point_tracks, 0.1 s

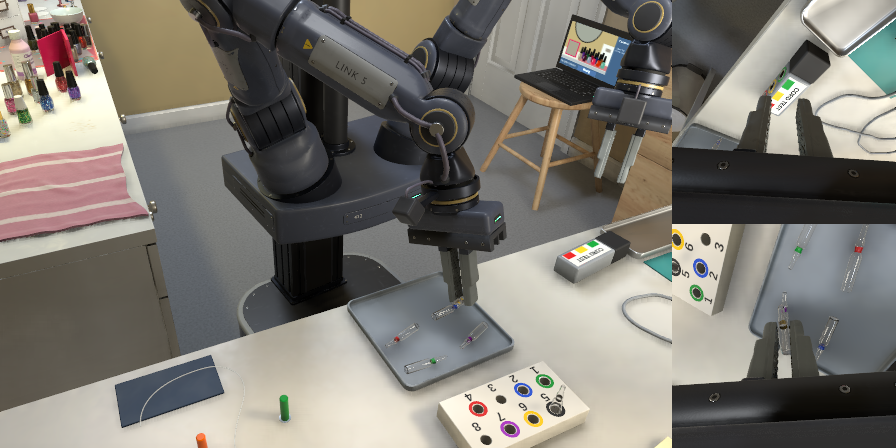R 163 89 719, 18 93 32, -77 -7 63, 10. L 426 -80 868, -18 94 29, 87 29 -40, 22. Camera 558, 1 -82 -57
0: (451.6, 204.2, 0.681)
1: (472.7, 294.0, 0.710)
2: (451.3, 290.5, 0.729)
10: (636.0, 93.3, 0.834)
11: (624.8, 174.8, 0.860)
12: (595.9, 168.0, 0.876)

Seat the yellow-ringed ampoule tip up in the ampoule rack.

0: (469.9, 210.4, 0.678)
1: (491.5, 308.0, 0.677)
2: (469.0, 308.2, 0.690)
10: (636.0, 93.3, 0.834)
11: (624.8, 174.7, 0.860)
12: (595.9, 167.9, 0.876)
